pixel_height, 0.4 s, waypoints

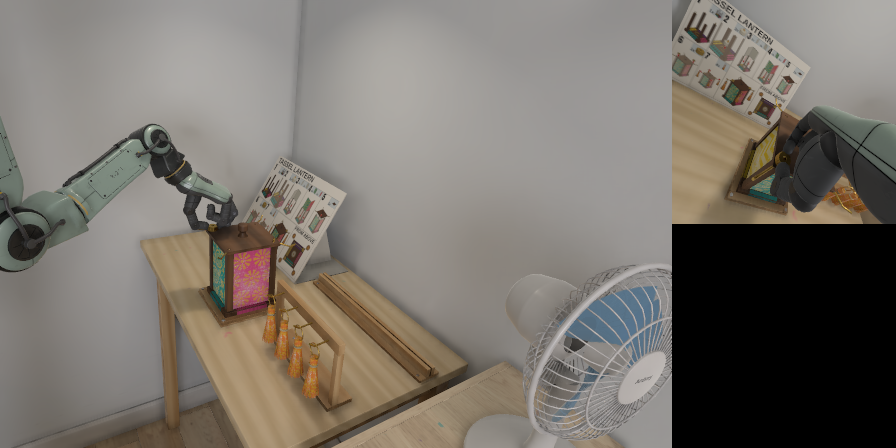R -261 467 996, 5 100 2, 93 -5 37, 8, tips 23 38 128, 24 74 130, 8 54 76, -14 51 67. Base. Camera 660, 4 39 92, 99 -10 0

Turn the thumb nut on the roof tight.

R212229192499533501501t500499500i500501500m500500500r500500500 B500500500
